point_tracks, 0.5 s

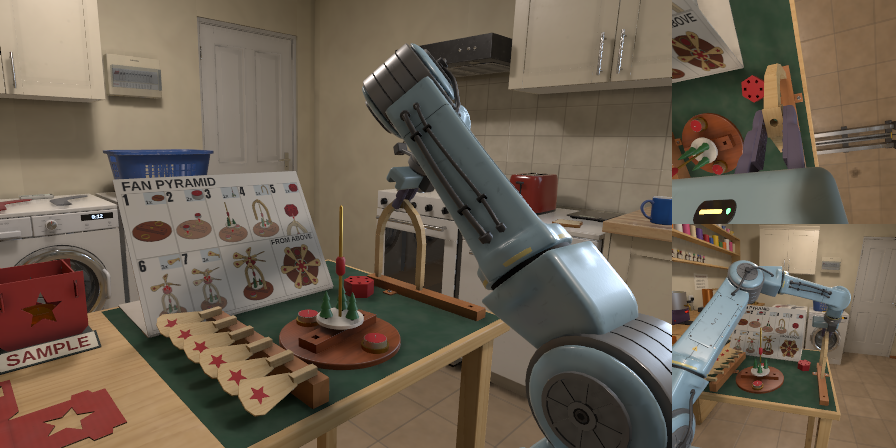R 153 -49 992, -35 77 54, 75 -12 65, 17. Camera 1208, 1 -98 -19
0: (427.4, 156.0, 0.928)
1: (397.5, 202.1, 0.980)
2: (408.3, 200.7, 1.004)

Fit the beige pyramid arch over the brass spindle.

0: (415.4, 139.0, 0.902)
1: (390.2, 190.1, 0.951)
2: (396.2, 187.0, 0.974)
